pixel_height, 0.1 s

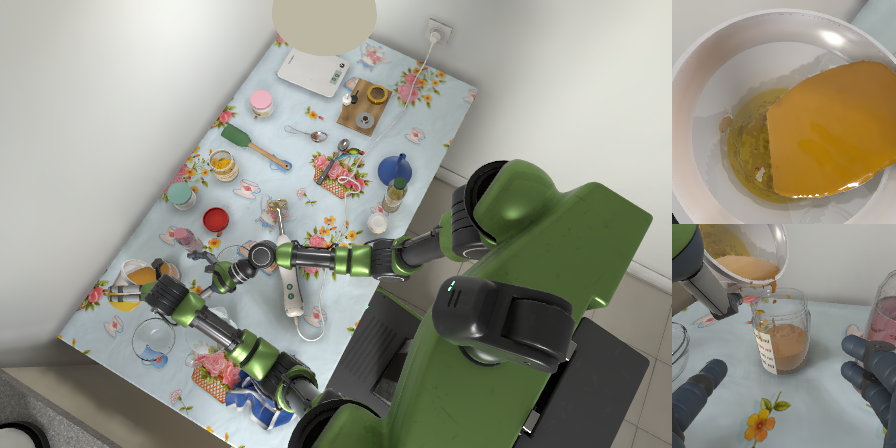R -378 1182 221, -93 34 12, 12 0 99, 91, tips 0 -55 146, 12 53 147, -12 53 147. L -515 1129 165, -87 49 7, 49 85 22, 81, tips 0 50 145, 12 -48 147, -12 -47 147. Base. Camera 1264, 3 95 30, 100 -3 0

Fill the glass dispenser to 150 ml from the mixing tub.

R189274081500500500501t500500500i500500500m500500500 L130290137498500502486t500479499i500517499m500517499 B500500500
